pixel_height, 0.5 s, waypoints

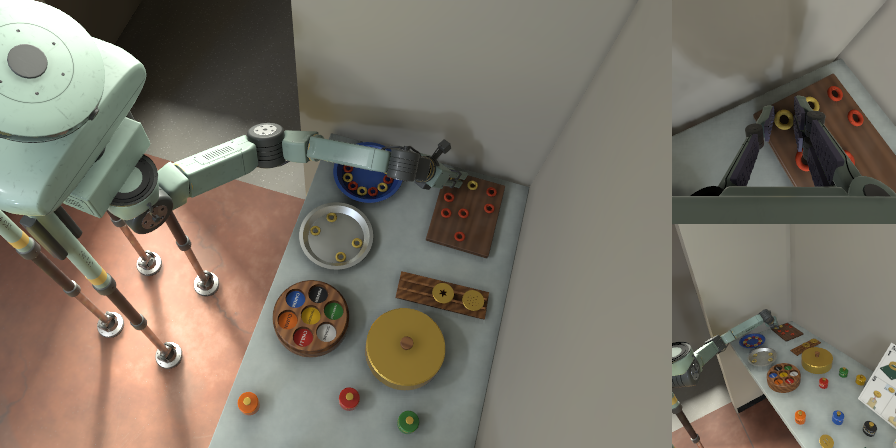R 326 1433 844, 64 70 30, 61 -23 -76, 25. Base. Camera 1473, 1 90 44, 100 -1 0

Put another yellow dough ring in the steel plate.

R434177071501506502499
